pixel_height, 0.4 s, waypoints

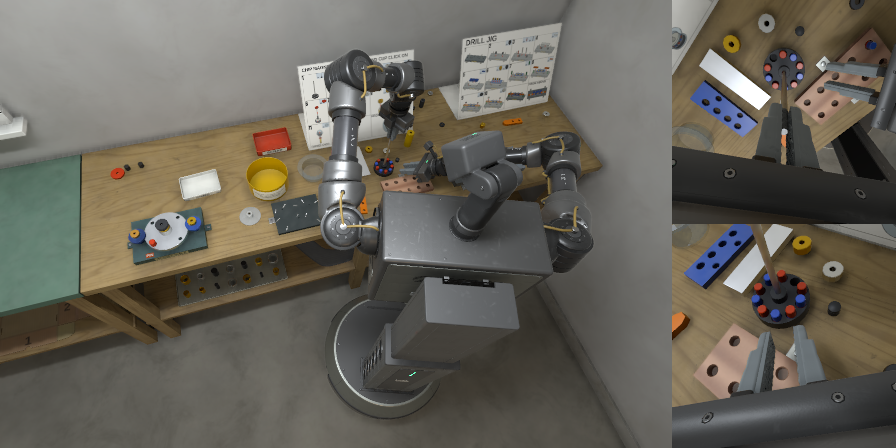R 312 1181 884, -66 64 39, 51 0 86, 20. L 241 1047 925, 0 100 0, 71 0 -70, 7. Base. Camera 1244, 4 88 48, 100 -4 0

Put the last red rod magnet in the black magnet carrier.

R427171060500506500506 L390135197500572500494 B500500500
